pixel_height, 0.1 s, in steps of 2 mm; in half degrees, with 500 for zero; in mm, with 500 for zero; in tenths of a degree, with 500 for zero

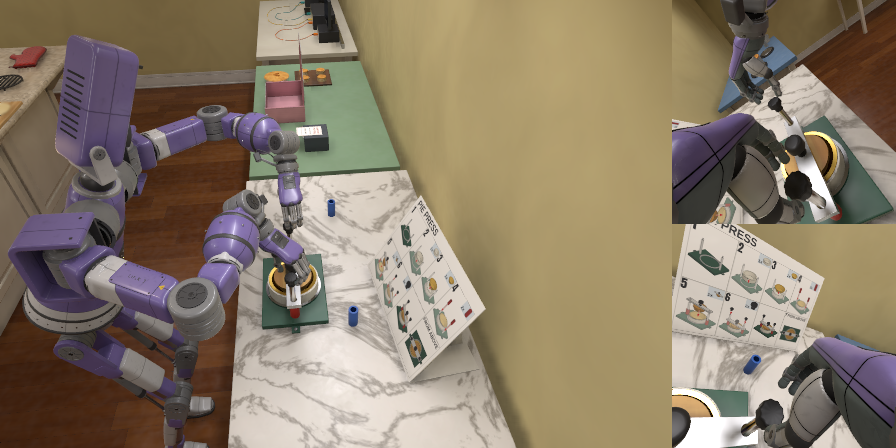R -124 867 799, 1 100 0, 92 -1 -39, 46, tips 15 16 124, 21 77 126, 3 77 125, -13 78 121. L -147 868 1011, 0 100 -1, -20 1 98, 46, tips 15 -16 124, 21 -78 126, 4 -77 125, -13 -78 122. Base. Camera 1920, -1 66 75, 100 1 0

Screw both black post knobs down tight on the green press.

R291271534497494494499t500500500i500501500m500500500r500500500 L286212532493494499500t501500500i500500500m500499500r500499500 B500500500
